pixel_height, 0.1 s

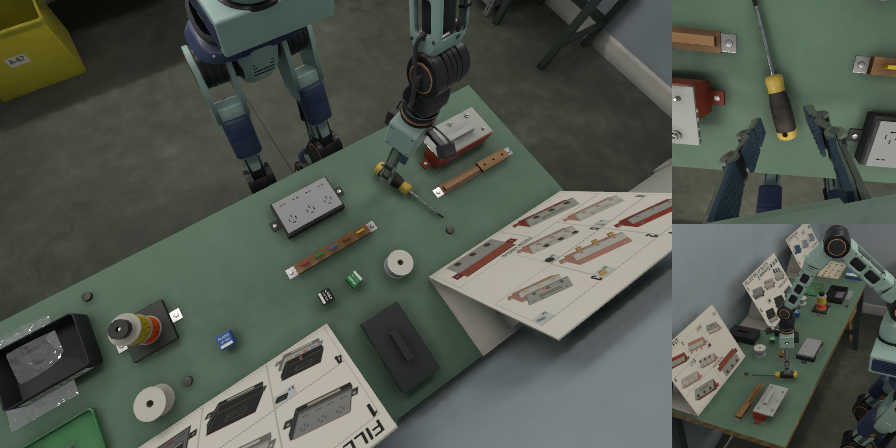R 166 631 365, 0 100 0, -61 0 -79, 56. Base. Camera 701, 4 94 33, 100 -5 0

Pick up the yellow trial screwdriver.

R393170047500502500500 B500500500
